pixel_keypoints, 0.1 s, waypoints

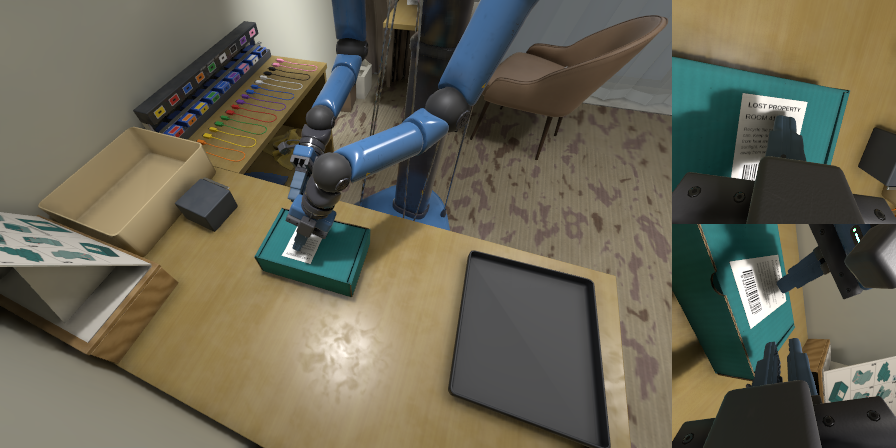R -103 -69 794, -28 94 -17, -20 -23 -95, 12. L -89 47 743, -36 65 67, -90 -43 -7, 0. Base. Camera 1543, -8 -58 -81

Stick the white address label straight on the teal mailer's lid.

R445375483439446525427437479 L482475529460521525471527526 B500500500
